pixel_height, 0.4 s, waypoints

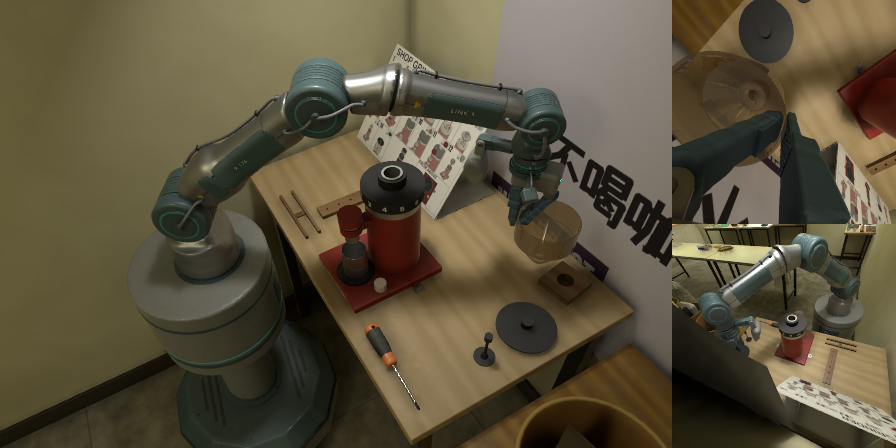R 295 790 727, 1 100 0, -88 1 48, 3. Base. Camera 980, -7 73 68, 100 10 0

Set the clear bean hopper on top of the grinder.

R485176277501562501497 B500500500
